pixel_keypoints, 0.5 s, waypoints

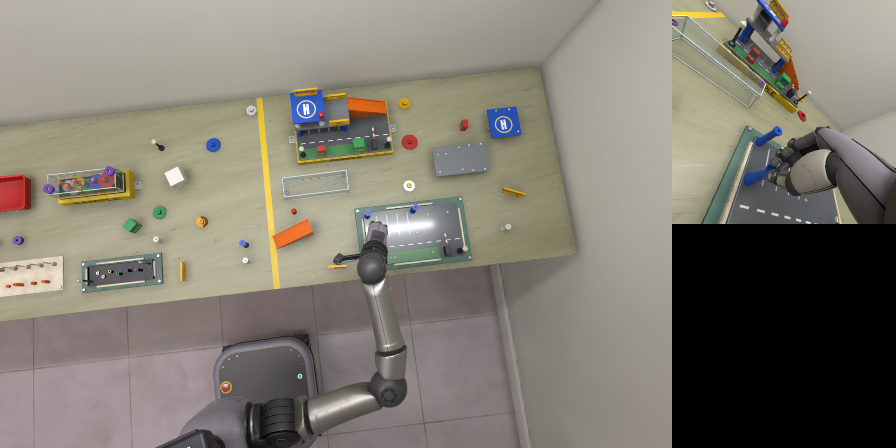R 100 32 1246, 1 13 99, 27 -95 13, 2, tips 13 32 105, 20 46 105, 5 47 105, -8 34 56. Base. Camera 1319, 0 -16 -99

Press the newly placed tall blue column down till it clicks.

R538506499533526497537504500t500489500i500511500m500511501r500500500 B500500500
